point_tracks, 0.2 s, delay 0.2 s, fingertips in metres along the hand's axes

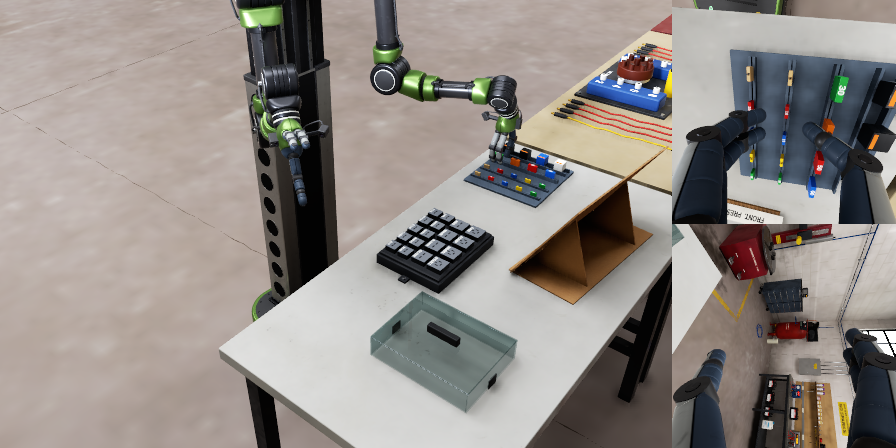R -71 -105 1361, 23 69 -69, 0 -70 -71, 126, tips 0 -75 146, 12 74 147, -12 74 147. L 516 -212 2089, -3 85 52, 66 -37 65, 40, tips 0 29 145, 12 -28 147, -12 -28 147. Base. Camera 1966, -4 -81 -58
0: (289.2, 135.5, 1.443)
1: (301.2, 197.7, 1.413)
2: (298.5, 142.8, 1.309)
3 thumb: (0.000, -0.075, 0.146)
4 index: (0.012, 0.074, 0.147)
5 middle: (-0.012, 0.074, 0.147)
10: (507.5, 118.6, 2.027)
11: (506.0, 151.9, 2.109)
12: (496.3, 157.7, 2.070)
13 thumb: (0.000, 0.029, 0.145)
14 index: (0.012, -0.028, 0.147)
15 middle: (-0.012, -0.028, 0.147)
base: (0.000, 0.000, 0.000)

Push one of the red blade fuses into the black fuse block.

0: (289.1, 135.7, 1.443)
1: (301.1, 197.9, 1.412)
2: (298.4, 143.1, 1.308)
10: (507.1, 121.1, 2.031)
11: (505.8, 154.2, 2.113)
12: (496.0, 160.2, 2.074)
